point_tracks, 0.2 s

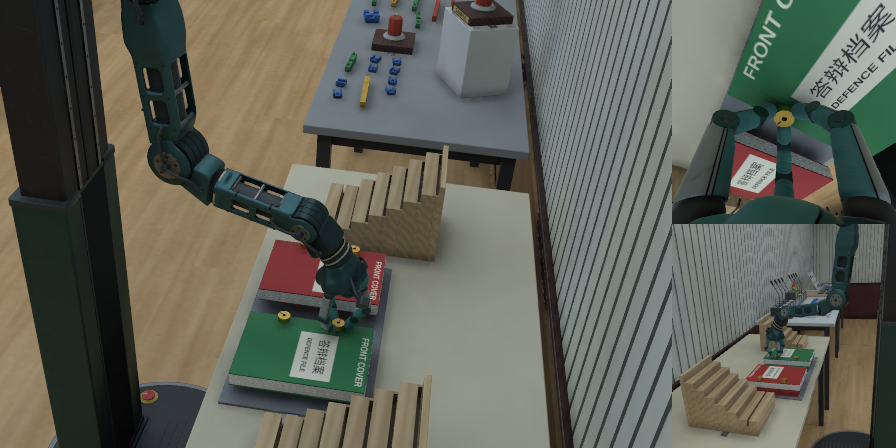R 5 190 1627, -6 82 57, -99 -11 5, 21, tips 0 -19 153, 17 10 152, -16 9 152. Base. Camera 1900, 6 -82 -57
0: (341.4, 272.1, 1.559)
1: (348.0, 321.5, 1.626)
2: (326.9, 319.1, 1.628)
3: (0.000, -0.019, 0.153)
4: (0.017, 0.010, 0.152)
5: (-0.016, 0.009, 0.152)
base: (0.000, 0.000, 0.000)

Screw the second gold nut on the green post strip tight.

0: (342.0, 271.4, 1.557)
1: (349.2, 319.0, 1.629)
2: (326.7, 320.4, 1.622)
3: (0.000, -0.021, 0.152)
4: (0.019, 0.011, 0.152)
5: (-0.018, 0.010, 0.152)
